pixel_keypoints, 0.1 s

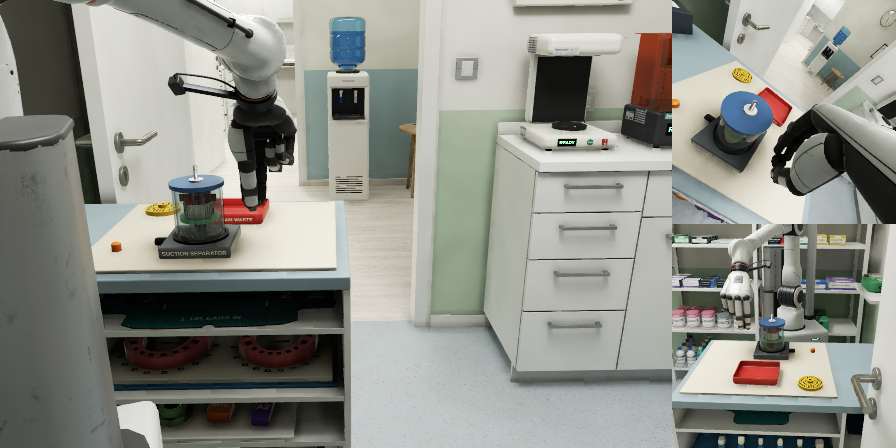R -149 -50 1025, 0 95 31, -4 -31 95, 20, tips 21 44 177, 34 86 178, 9 84 178, -15 61 79, -31 60 72. Base. Camera 397, -1 -95 -32

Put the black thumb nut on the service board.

R420393509423494516424488502t501512497i499493498m500495498r501500500l501500500 B500500500
